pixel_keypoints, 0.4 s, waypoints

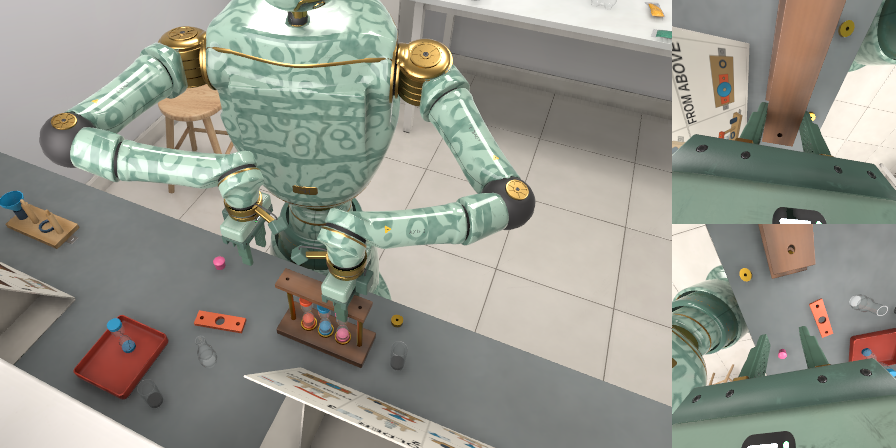R -167 53 1052, 2 66 75, -41 69 -60, 42. L 23 153 984, 4 66 75, 44 -68 58, 43. Base. Camera 1002, -2 -66 -75

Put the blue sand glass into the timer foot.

R409478500425522500410554500 L511565506517605503505637509 B500500500
